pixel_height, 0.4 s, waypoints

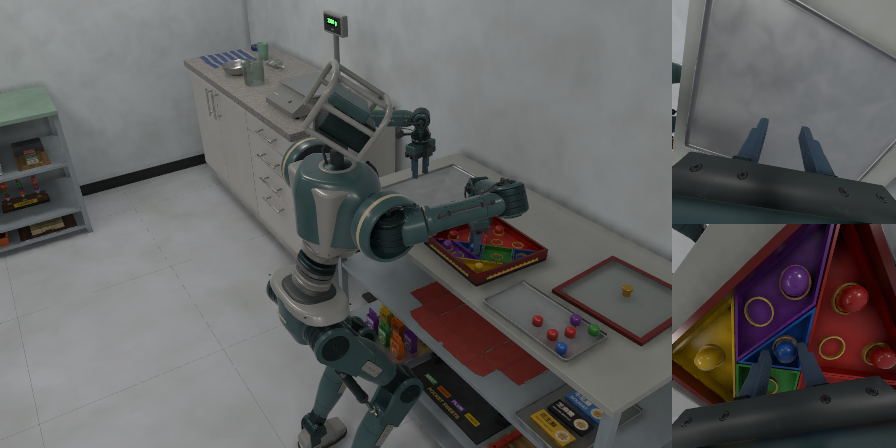R 396 1078 1614, 1 100 -1, -6 1 100, 36. L 260 986 1961, 1 100 0, 75 -1 66, 43. Base. Camera 1118, -2 52 85, 100 5 0

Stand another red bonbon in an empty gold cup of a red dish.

R476239065 B500500500
